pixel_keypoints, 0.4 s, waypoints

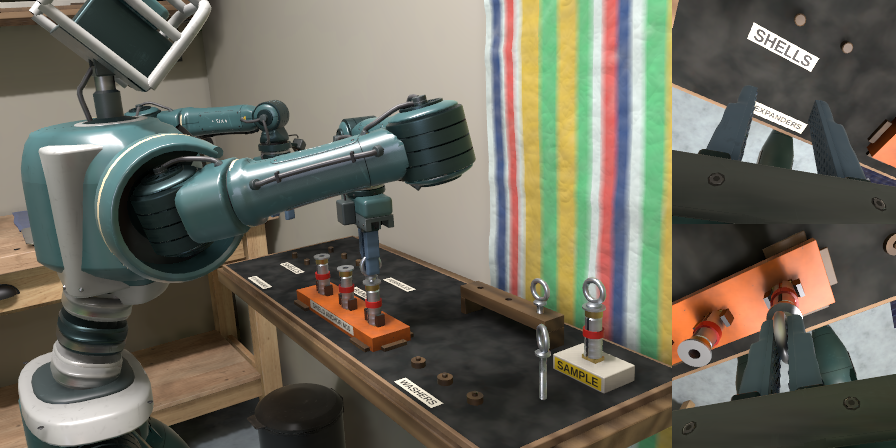R 56 67 1097, 8 96 25, 31 21 -93, 8. L -117 -25 1469, 9 96 25, 68 13 -72, 42. Base. Camera 484, -8 -96 -25

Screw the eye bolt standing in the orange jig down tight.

R528453500537557497530564505 L440400500 B500500500
